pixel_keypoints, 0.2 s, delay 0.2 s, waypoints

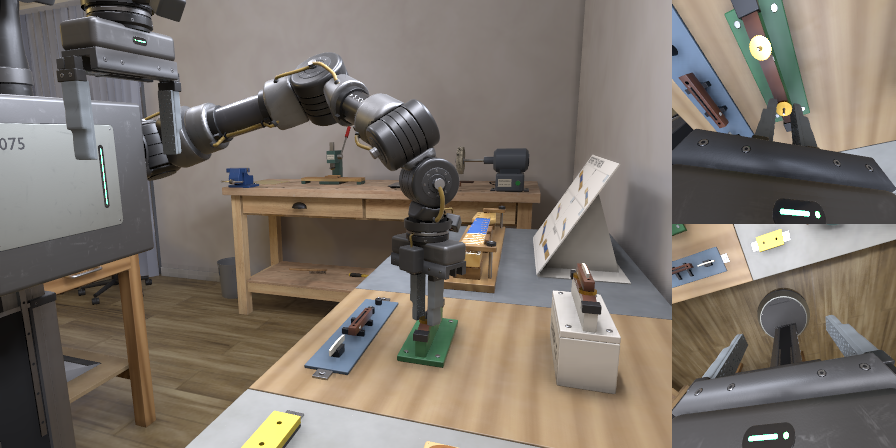R -223 -86 512, 3 98 19, -38 18 -91, 110. L 141 141 729, 2 98 19, 60 13 -79, 21. Base. Camera 339, -3 -98 -19

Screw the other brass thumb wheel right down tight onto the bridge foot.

R287210501 L590520498600639494577626502 B501500500
